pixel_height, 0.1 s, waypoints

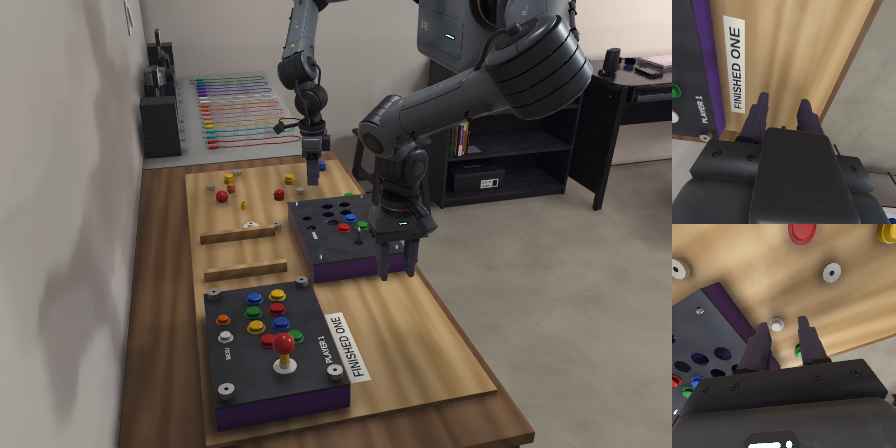R -63 627 1465, 0 100 0, 2 0 100, 36. L 106 578 924, 0 100 0, 97 0 25, 40. Base. Camera 720, 0 46 89, 100 0 0

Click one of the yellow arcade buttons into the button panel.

R296167087500498500500 L395269143501501500500 B500500500
